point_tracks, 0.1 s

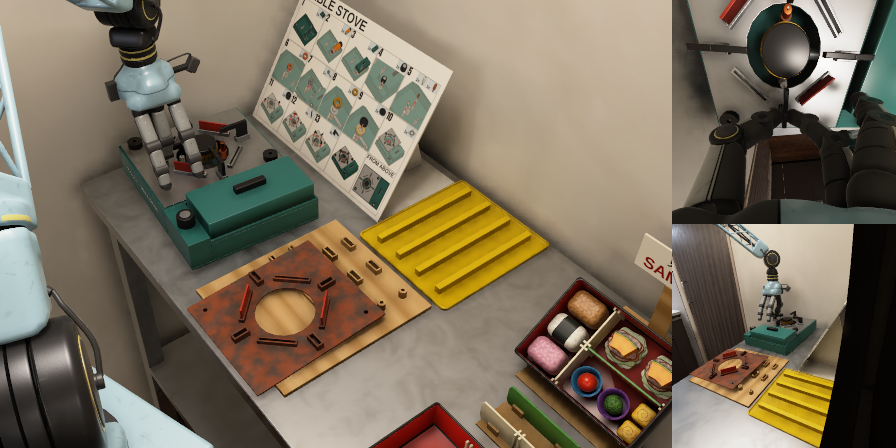R -316 -136 1409, 5 78 63, 53 51 -67, 3, tips 0 -14 176, 30 94 177, 0 12 178, -30 94 177. Camera 969, 1 -74 -68
0: (145.5, 88.1, 1.333)
1: (156.3, 144.5, 1.416)
2: (161.1, 150.1, 1.401)
3: (0.000, -0.014, 0.176)
4: (0.030, 0.094, 0.177)
5: (0.000, 0.012, 0.178)
6: (-0.030, 0.094, 0.177)

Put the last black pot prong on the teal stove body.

0: (145.3, 88.3, 1.333)
1: (156.1, 144.6, 1.416)
2: (161.0, 150.3, 1.401)
3: (0.000, -0.014, 0.175)
